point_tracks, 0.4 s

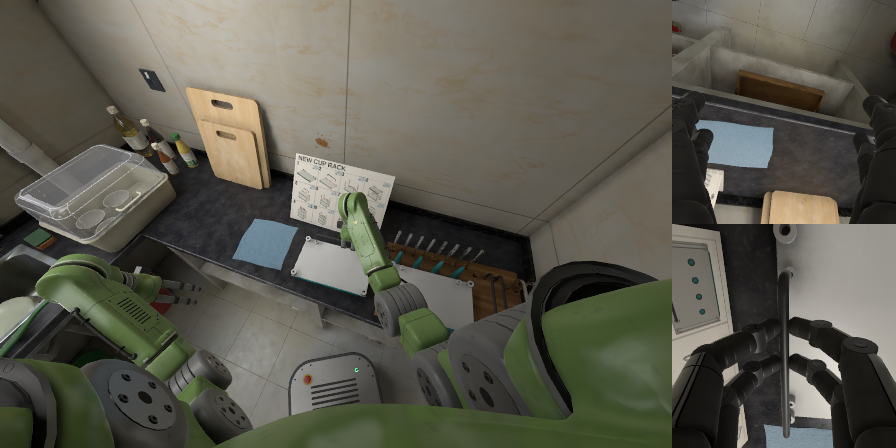R 58 72 883, 3 50 87, -29 83 -47, 4, tips 18 -10 146, 18 10 146, -18 10 146, -18 -10 146. L -487 201 658, 2 38 92, -99 -9 6, 126, tips 18 74 147, 18 -74 147, -18 -74 147, -18 74 147. Base. Camera 858, 0 -58 -81
0: (350.8, 226.5, 0.780)
1: (350.6, 238.7, 0.889)
2: (349.1, 244.0, 0.878)
3: (0.018, -0.010, 0.146)
4: (0.018, 0.010, 0.146)
5: (-0.018, 0.010, 0.146)
6: (-0.018, -0.010, 0.146)
10: (134.4, 286.5, 0.547)
11: (145.8, 288.9, 0.663)
12: (192.9, 294.2, 0.654)
13: (0.018, 0.074, 0.147)
14: (0.018, -0.074, 0.147)
15: (-0.018, -0.074, 0.147)
16: (-0.018, 0.074, 0.147)
base: (0.000, 0.000, 0.000)

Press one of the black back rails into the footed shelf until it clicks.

0: (350.2, 228.4, 0.788)
1: (349.9, 240.6, 0.897)
2: (348.7, 245.0, 0.887)
3: (0.018, -0.004, 0.144)
4: (0.018, 0.002, 0.143)
5: (-0.018, 0.001, 0.143)
6: (-0.018, -0.002, 0.143)
10: (134.5, 286.5, 0.548)
11: (145.8, 288.8, 0.663)
12: (192.9, 294.2, 0.654)
